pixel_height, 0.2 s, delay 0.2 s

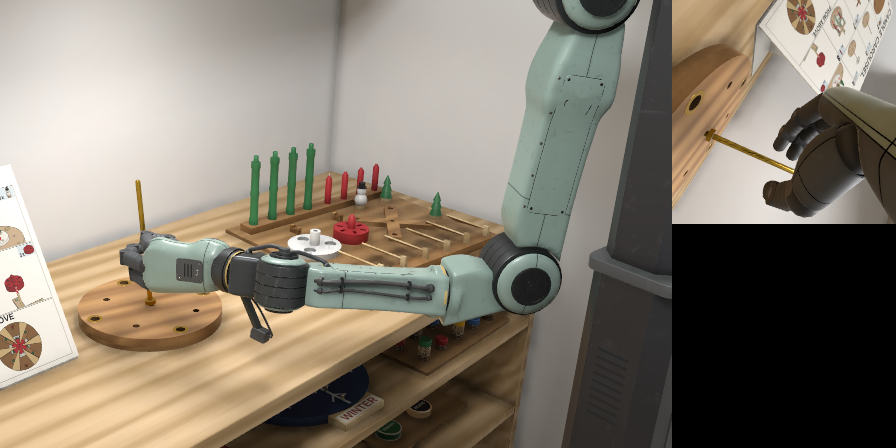R -229 600 1355, -34 12 93, -94 -1 -34, 38, tips 20 28 148, 31 85 150, 8 85 149, -14 48 80. Base. Camera 726, 3 36 93, 100 -7 0

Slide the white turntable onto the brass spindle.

R197252122455522493501t500500500i500500500m500499500r500500500 B500500500
